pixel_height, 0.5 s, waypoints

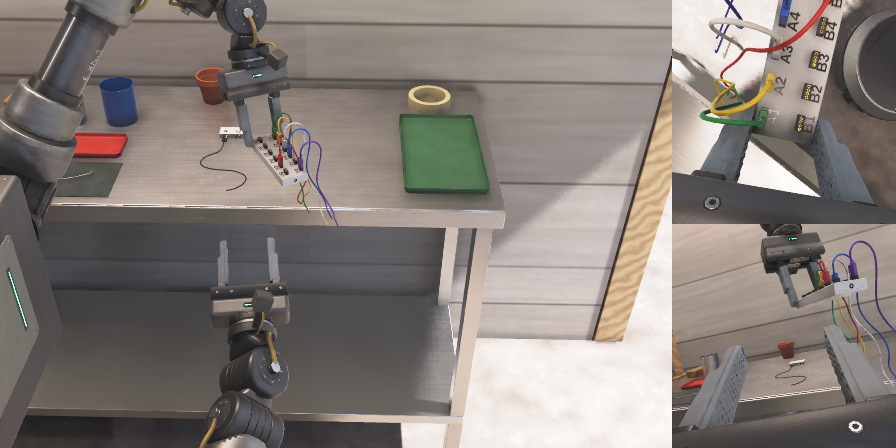R -132 754 934, -10 -36 93, 99 0 11, 60. L -122 697 1172, 15 94 -31, -89 -1 -45, 44. Camera 896, 0 60 80, 100 0 0

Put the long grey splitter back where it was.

R247248142500500500500 L291085212501434500491
